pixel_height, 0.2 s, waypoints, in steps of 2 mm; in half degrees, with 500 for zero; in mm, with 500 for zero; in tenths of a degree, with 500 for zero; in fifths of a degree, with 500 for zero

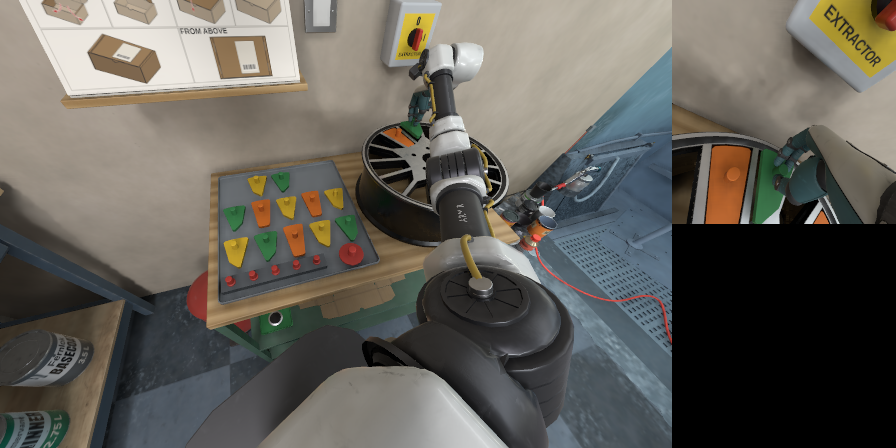R 284 374 731, 0 100 0, -10 0 99, 9, tips 15 34 124, 24 58 125, 6 58 125, -9 40 62, -20 38 55. Base. Head -40 49. Camera 1371, 4 80 60, 100 -5 0

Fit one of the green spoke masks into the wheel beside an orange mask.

R413121496500499500491t501511497i499496499m501496499r500500500l500500500 B500500500 E500500
